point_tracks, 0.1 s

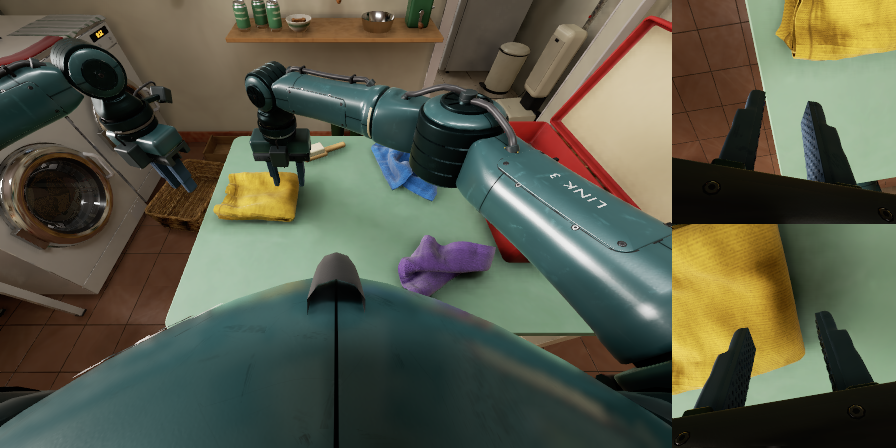R -108 -102 581, 0 58 81, 100 1 0, 46. L -305 -81 499, 8 58 81, 93 25 -27, 28. Base. Head 0 54. Camera 496, 0 -58 -81
0: (278.8, 133.5, 0.483)
1: (273.9, 178.8, 0.581)
2: (302.5, 179.0, 0.580)
10: (137.8, 128.1, 0.402)
11: (190.6, 184.4, 0.493)
12: (171.9, 179.5, 0.506)
base: (0.000, 0.000, 0.000)
head: (0.001, 0.949)

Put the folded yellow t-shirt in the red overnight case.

0: (280.4, 140.4, 0.501)
1: (275.3, 183.1, 0.599)
2: (303.0, 183.3, 0.599)
10: (137.8, 128.1, 0.402)
11: (190.6, 184.3, 0.493)
12: (172.0, 179.4, 0.506)
head: (0.004, 0.949)
